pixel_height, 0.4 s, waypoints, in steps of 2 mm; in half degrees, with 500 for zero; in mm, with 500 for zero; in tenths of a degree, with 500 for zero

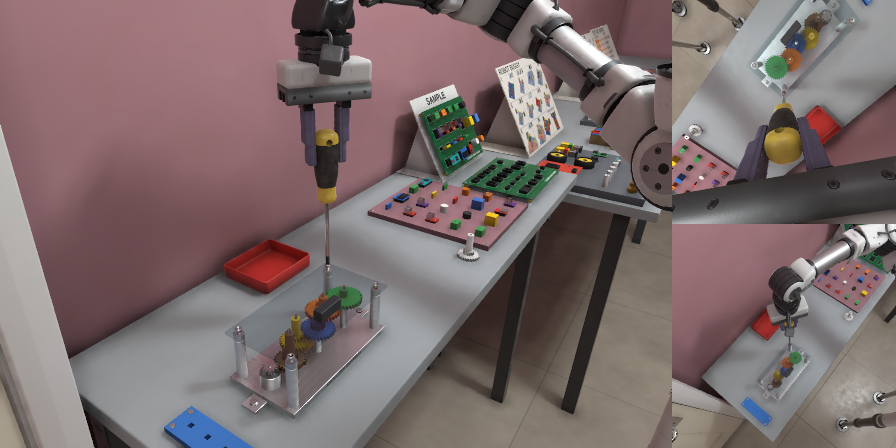R -13 219 654, 1 100 -1, -94 1 -35, 31. Base. Camera 1275, 0 44 90, 100 -1 0

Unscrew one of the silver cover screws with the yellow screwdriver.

R324155526499414500491
